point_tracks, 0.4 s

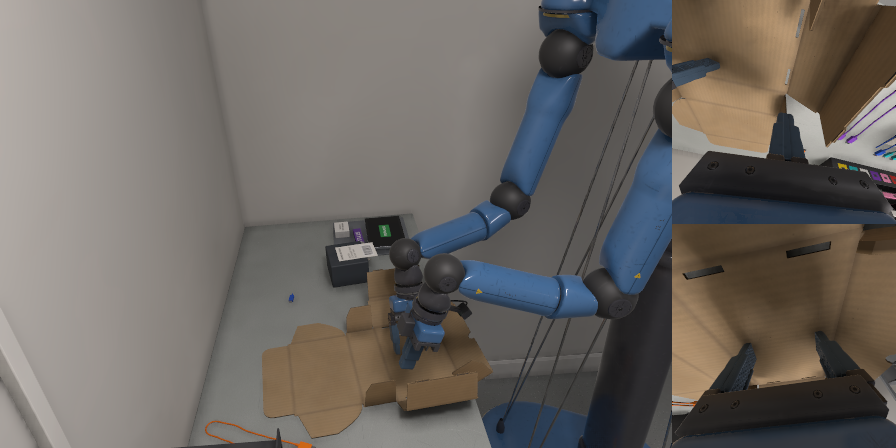R 192 291 1228, 13 98 12, 98 -14 10, 84. L 148 285 1054, -24 86 45, 17 49 -86, 0. Base. Camera 885, -8 -87 -49
0: (409.2, 295.5, 1.214)
1: (393.9, 347.3, 1.223)
2: (435.6, 340.1, 1.233)
10: (425.3, 315.6, 1.000)
11: (407.9, 364.5, 1.045)
12: (405.1, 357.5, 1.062)
base: (0.000, 0.000, 0.000)

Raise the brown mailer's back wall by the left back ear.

0: (409.3, 299.8, 1.221)
1: (394.0, 351.1, 1.232)
2: (435.6, 343.9, 1.242)
10: (380.8, 326.3, 0.996)
11: (365.8, 375.1, 1.040)
12: (363.7, 368.0, 1.058)
